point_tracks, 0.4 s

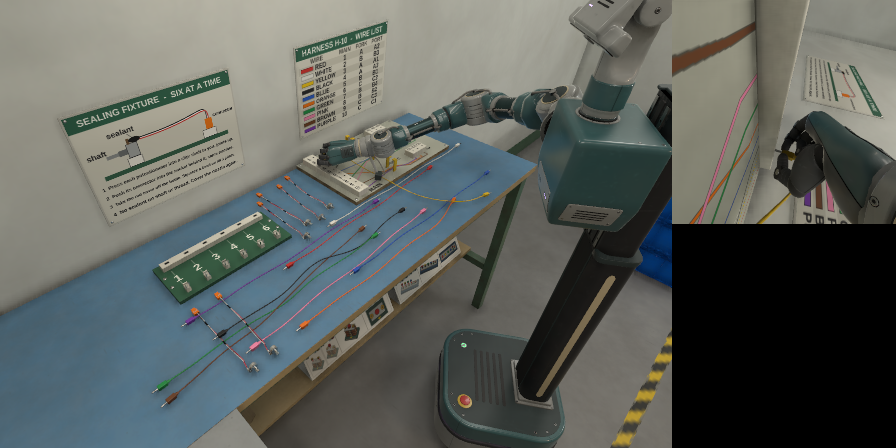R -48 -223 1428, -64 -7 76, -74 33 -59, 0, tips 18 36 107, 19 55 109, 7 45 62, -10 43 56, -22 42 51. Base. Camera 1608, -1 -76 -65
0: (343.9, 156.2, 1.337)
1: (323.1, 157.4, 1.434)
2: (318.7, 158.7, 1.422)
3: (0.018, 0.036, 0.107)
4: (0.019, 0.055, 0.109)
5: (0.007, 0.045, 0.062)
6: (-0.010, 0.043, 0.056)
7: (-0.022, 0.042, 0.051)
base: (0.000, 0.000, 0.000)

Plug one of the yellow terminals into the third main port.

0: (344.6, 158.6, 1.343)
1: (324.1, 159.5, 1.441)
2: (319.6, 160.9, 1.429)
3: (0.022, 0.060, 0.091)
4: (0.025, 0.033, 0.091)
5: (0.007, 0.045, 0.063)
6: (-0.011, 0.044, 0.056)
7: (-0.021, 0.042, 0.051)
base: (0.000, 0.000, 0.001)
